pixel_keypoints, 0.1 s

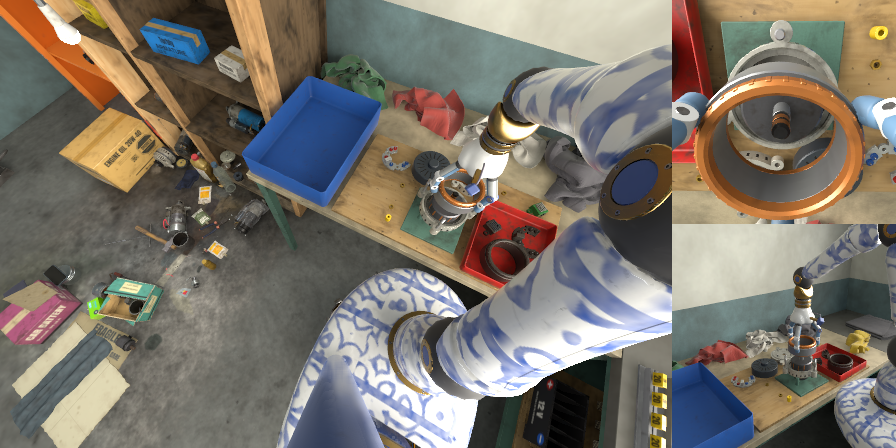R 295 -88 612, 1 41 91, -52 -78 35, 104, tips 0 -63 148, 50 28 147, -52 29 147. Base. Camera 710, 0 -40 -92

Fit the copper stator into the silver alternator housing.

R643403531634475531604426521t500521499i470485495m531483496 B500500500
